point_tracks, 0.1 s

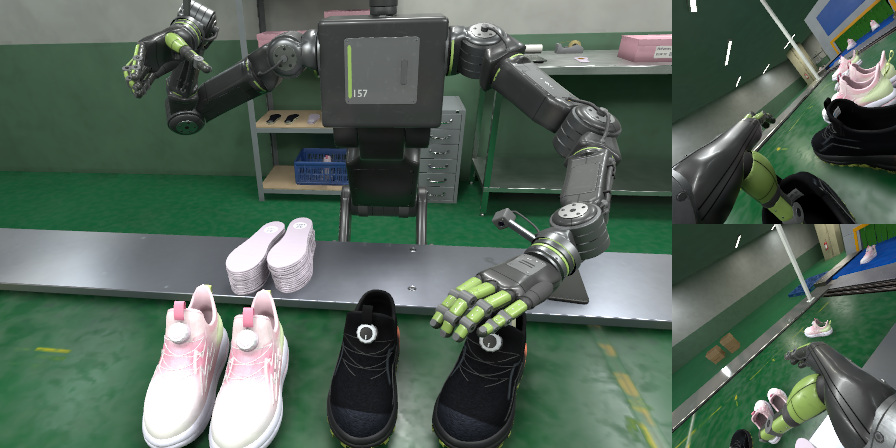R -281 -258 766, 47 71 -52, -87 29 -40, 96, tips 15 -12 123, 21 106 124, 4 106 125, -13 107 122, -28 104 102. L 176 152 590, -43 90 11, 69 25 68, 96, tips 15 35 107, 21 -130 107, 4 -130 108, -13 -131 104, -30 -122 87. Camera 513, -3 -89 -46
0: (151.8, 37.0, 0.828)
1: (203.8, 66.8, 0.789)
2: (134.6, 77.4, 0.743)
3: (0.015, -0.012, 0.123)
4: (0.021, 0.106, 0.124)
5: (0.004, 0.106, 0.125)
6: (-0.013, 0.107, 0.122)
7: (-0.028, 0.104, 0.102)
10: (512.0, 257.8, 0.577)
11: (489.2, 342.1, 0.629)
12: (445.7, 335.1, 0.551)
13: (0.015, 0.035, 0.107)
14: (0.021, -0.130, 0.107)
15: (0.004, -0.130, 0.108)
16: (-0.013, -0.131, 0.104)
17: (-0.030, -0.122, 0.087)

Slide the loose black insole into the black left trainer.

0: (151.9, 36.9, 0.827)
1: (204.0, 66.8, 0.788)
2: (134.7, 77.4, 0.742)
10: (512.1, 268.7, 0.588)
11: (488.3, 351.1, 0.639)
12: (446.1, 344.0, 0.560)
13: (0.016, 0.040, 0.103)
15: (0.004, -0.131, 0.108)
17: (-0.031, -0.125, 0.084)
